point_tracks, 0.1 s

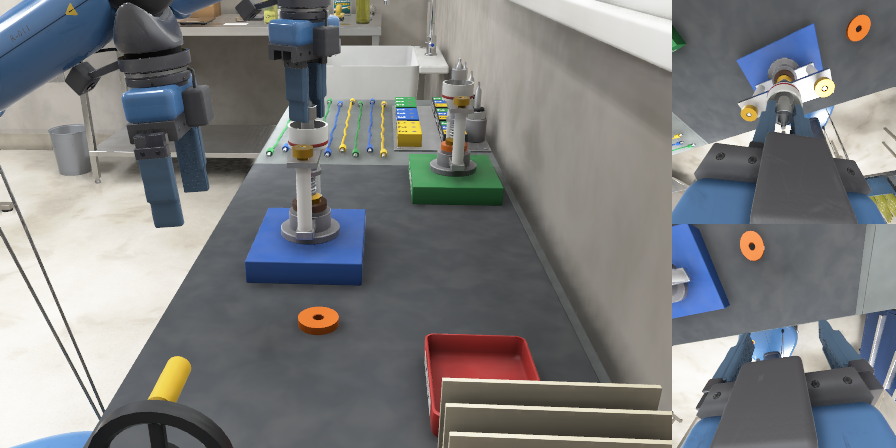R -165 -29 702, 10 92 38, -7 39 -92, 94. L -40 -157 905, 1 92 39, -59 32 -74, 24. Base. Camera 1288, -1 -92 -39
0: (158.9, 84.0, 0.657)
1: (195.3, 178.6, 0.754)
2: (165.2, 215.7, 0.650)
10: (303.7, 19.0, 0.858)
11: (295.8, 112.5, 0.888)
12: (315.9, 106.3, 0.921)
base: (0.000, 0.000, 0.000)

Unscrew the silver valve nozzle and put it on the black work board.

0: (158.9, 84.4, 0.656)
1: (195.4, 179.0, 0.754)
2: (165.3, 216.3, 0.649)
10: (303.8, 17.7, 0.857)
11: (304.6, 111.4, 0.887)
12: (308.8, 105.3, 0.920)
